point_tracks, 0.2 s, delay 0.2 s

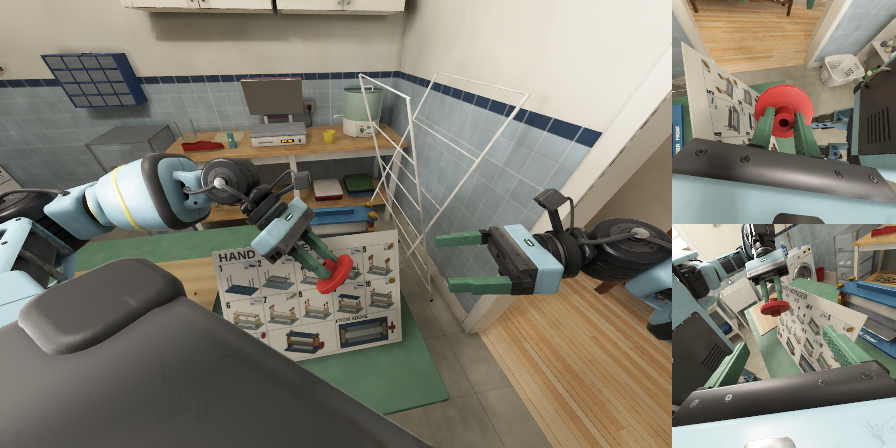R 187 60 369, -95 11 30, 21 -49 85, 102. L -17 73 399, 69 69 22, -31 56 -77, 27. Base. Head 27 40. Camera 1439, 0 -77 -64
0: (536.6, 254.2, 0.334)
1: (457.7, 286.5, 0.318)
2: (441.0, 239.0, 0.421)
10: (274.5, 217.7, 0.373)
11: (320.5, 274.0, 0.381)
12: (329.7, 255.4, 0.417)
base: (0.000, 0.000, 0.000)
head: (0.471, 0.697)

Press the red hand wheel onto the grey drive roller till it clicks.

0: (537.3, 253.9, 0.333)
1: (458.1, 286.4, 0.317)
2: (441.3, 238.6, 0.420)
10: (335.9, 207.0, 0.363)
11: (382.6, 262.2, 0.376)
12: (385.5, 248.3, 0.403)
